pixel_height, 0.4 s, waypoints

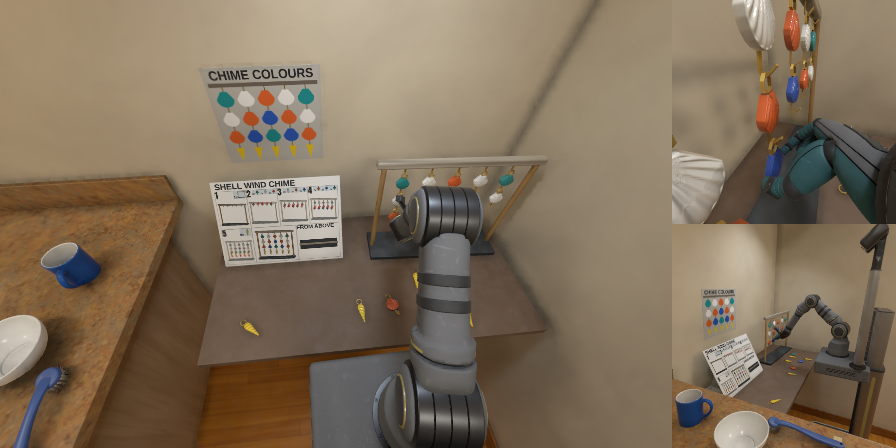R 276 653 609, -5 68 73, 100 0 6, 23, tips 13 15 104, 13 63 105, 6 37 57. Base. Head -7 49. Camera 820, 0 75 66, 100 0 0

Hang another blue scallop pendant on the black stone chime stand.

R417216167500500500501t500499500i500501500m500500500 B500500500
